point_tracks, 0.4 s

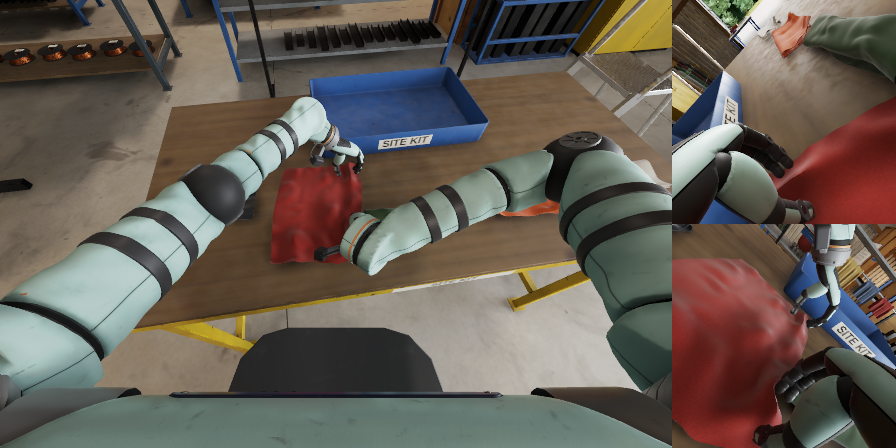R 43 37 588, -2 51 86, 8 -85 51, 36, tips 13 15 104, 17 63 105, 4 63 105. L 32 -147 715, 0 53 85, -96 24 -15, 36, tips 13 -15 105, 18 -63 105, 4 -64 105. Base. Head 0 55. Camera 557, 0 -52 -86
0: (359.1, 210.0, 0.485)
1: (353.3, 250.3, 0.574)
2: (354.4, 228.7, 0.602)
3: (0.013, 0.015, 0.104)
4: (0.017, 0.063, 0.105)
5: (0.004, 0.063, 0.105)
10: (348.4, 134.7, 0.614)
11: (337.0, 172.3, 0.711)
12: (356.0, 168.2, 0.720)
13: (0.013, -0.015, 0.105)
14: (0.018, -0.063, 0.105)
15: (0.004, -0.064, 0.105)
base: (0.000, 0.000, 0.000)
head: (0.000, 0.959)

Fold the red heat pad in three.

0: (359.2, 209.2, 0.482)
1: (353.4, 249.9, 0.570)
2: (354.6, 228.1, 0.599)
4: (0.018, 0.063, 0.106)
10: (348.8, 133.5, 0.611)
11: (337.2, 171.5, 0.708)
12: (356.6, 167.3, 0.716)
13: (0.013, -0.014, 0.105)
